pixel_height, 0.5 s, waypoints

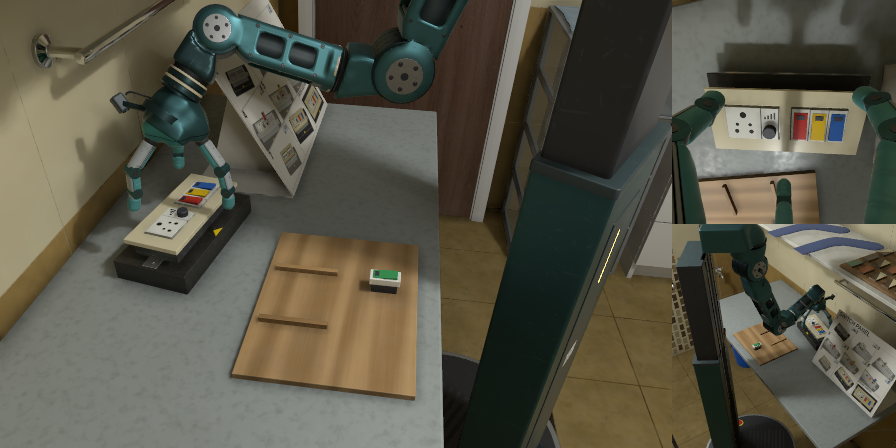R -233 466 728, -10 99 -2, 72 9 69, 142, tips 0 -74 153, 71 41 151, -71 41 151. Base. Camera 572, 1 59 81, 100 -2 0

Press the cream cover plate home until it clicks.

R197156159489499565506t500490500i502501501m498501501 B500500500
